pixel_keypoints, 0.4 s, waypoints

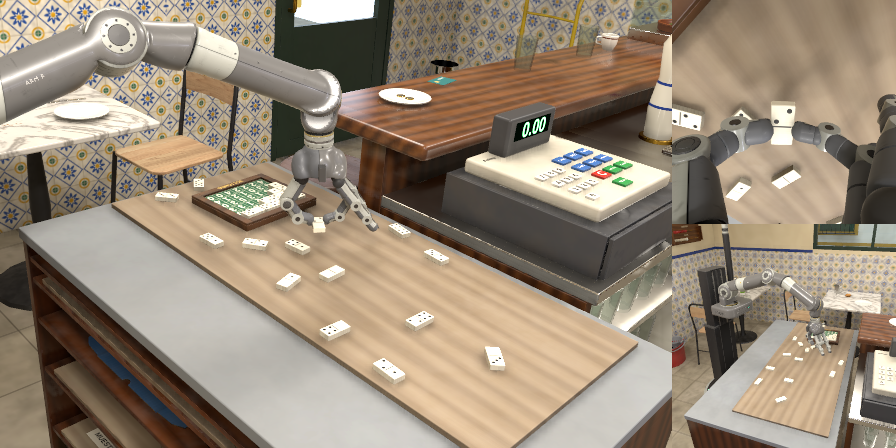R -36 -4 1540, -1 89 45, 99 -5 12, 18, tips 0 -23 158, 30 107 171, 0 18 159, -30 111 168. Base. Camera 738, 7 -90 -44

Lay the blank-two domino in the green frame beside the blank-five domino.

R439383542435460542445462534t500503498i500497501m500497499r500501499 B500500500
